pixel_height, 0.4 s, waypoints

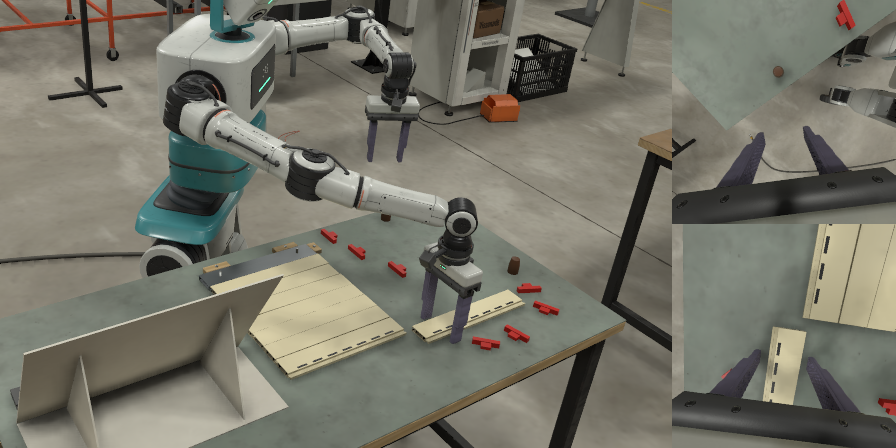R 299 991 1310, 0 100 0, -57 0 82, 82. L 199 879 1869, -1 99 10, -99 0 -14, 68. Base. Camera 1006, 4 50 86, 100 -8 0

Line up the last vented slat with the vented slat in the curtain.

R440323016501501501462 L384155127501501500500 B500500500
